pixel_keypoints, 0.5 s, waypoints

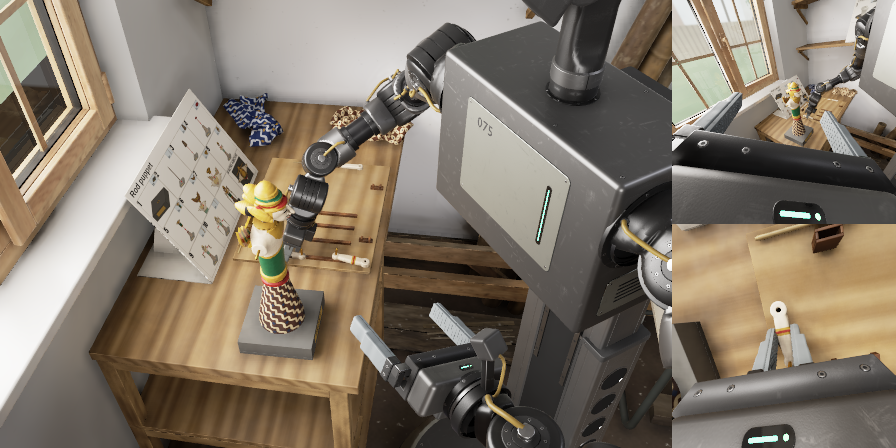R -119 68 1639, -29 64 71, 16 -70 70, 19. L 78 115 797, -50 -53 69, 83 -5 56, 110. Base. Camera 1941, -5 -72 -69

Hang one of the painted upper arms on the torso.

R461483490448536495450528487 L628750501 B500500500
